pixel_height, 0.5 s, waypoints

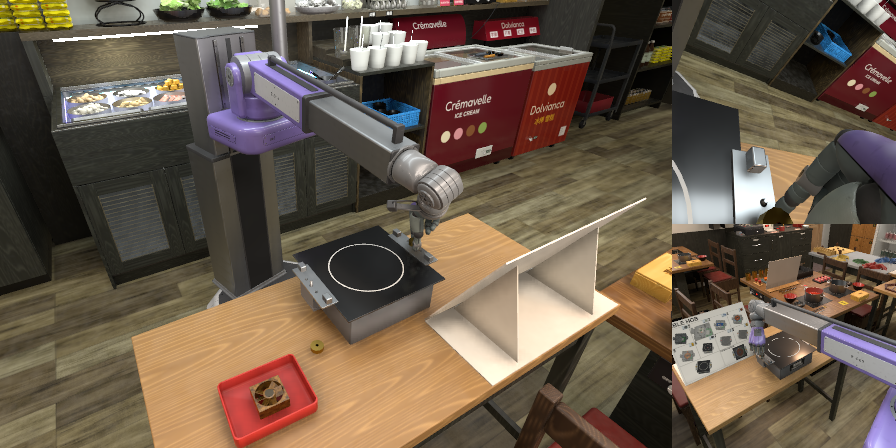R 188 555 791, 0 100 0, 7 0 100, 11, tips 15 27 122, 15 68 123, 6 37 87, -9 31 78, -18 33 70. Base. Camera 668, 0 54 84, 100 0 0

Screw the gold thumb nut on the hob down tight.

R414239113500507500489t501515495i502484497m500498496r501499496l501499498 B500500500
